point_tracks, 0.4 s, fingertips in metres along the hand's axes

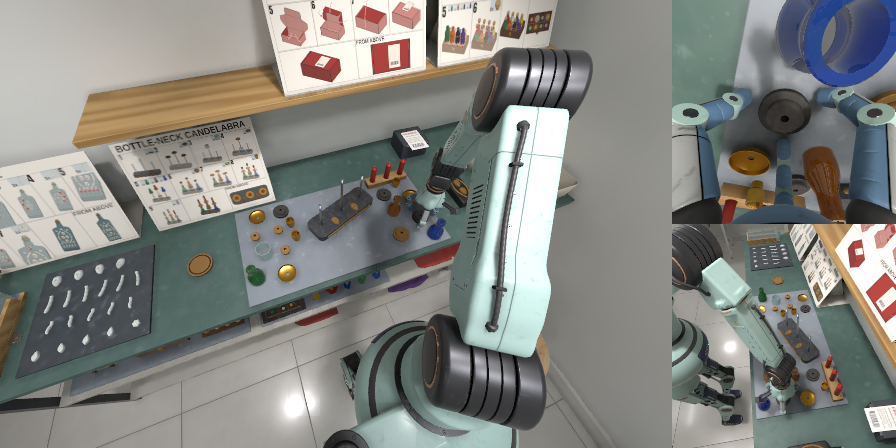R 308 -31 880, 0 54 84, -98 17 -11, 75, tips 0 -45 147, 40 23 146, -39 23 146. Base. Head -20 57. Camera 746, 0 -54 -84
0: (431.2, 192.9, 0.780)
1: (432.3, 212.1, 0.886)
2: (407.7, 216.5, 0.875)
3 thumb: (0.000, -0.045, 0.147)
4 index: (0.040, 0.023, 0.146)
5 middle: (-0.039, 0.023, 0.146)
base: (0.000, 0.000, 0.000)
head: (-0.353, 0.997)

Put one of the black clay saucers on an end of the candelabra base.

0: (431.1, 193.1, 0.780)
1: (430.5, 212.6, 0.886)
2: (409.4, 216.4, 0.877)
3 thumb: (0.000, -0.037, 0.147)
4 index: (0.034, 0.020, 0.146)
5 middle: (-0.034, 0.020, 0.146)
